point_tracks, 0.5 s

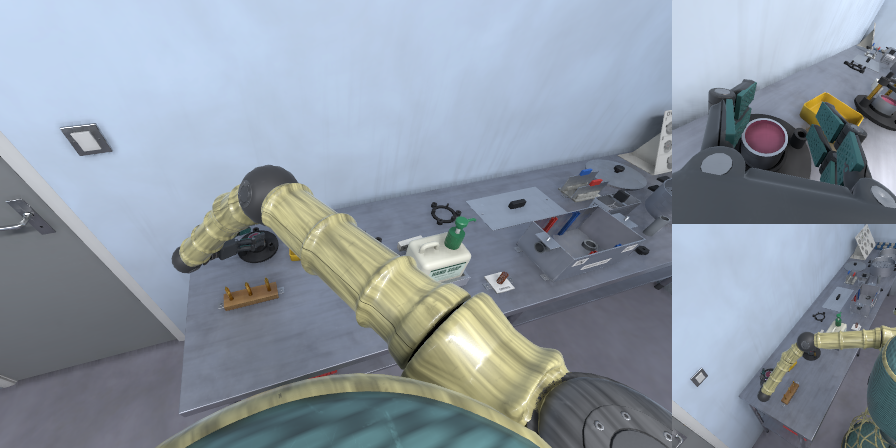R -294 33 1017, 66 -31 68, 72 51 -47, 72. Base. Head -20 46. Camera 843, 0 -70 -71
0: (221.2, 244.5, 0.935)
1: (245.3, 225.6, 1.038)
2: (260.3, 239.2, 0.995)
base: (0.000, 0.000, 0.000)
head: (-0.342, 0.795)

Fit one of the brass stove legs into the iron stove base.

0: (218.6, 235.4, 0.874)
1: (247.7, 224.5, 0.985)
2: (258.7, 243.6, 0.942)
